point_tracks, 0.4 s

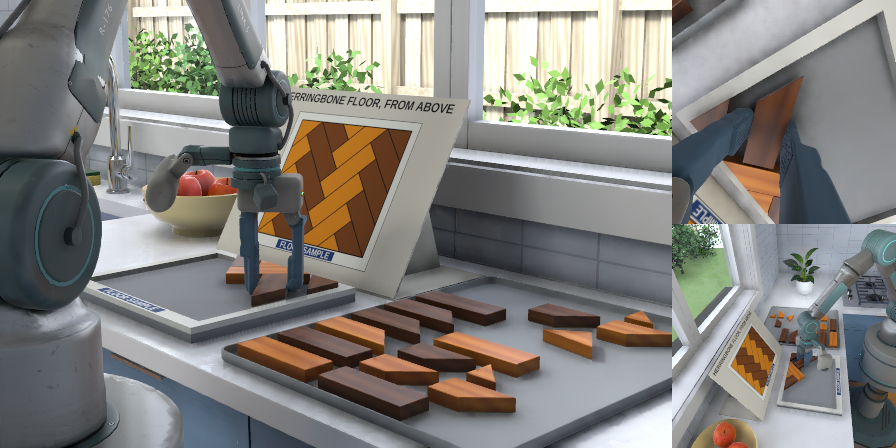R -104 80 1357, 0 98 20, -100 -1 6, 39. Base. Camera 379, -1 -98 -20
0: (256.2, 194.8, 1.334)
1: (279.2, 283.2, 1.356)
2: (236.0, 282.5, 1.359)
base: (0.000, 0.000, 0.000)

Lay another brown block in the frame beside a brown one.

0: (256.4, 196.1, 1.334)
1: (283.2, 284.4, 1.356)
2: (232.5, 283.7, 1.360)
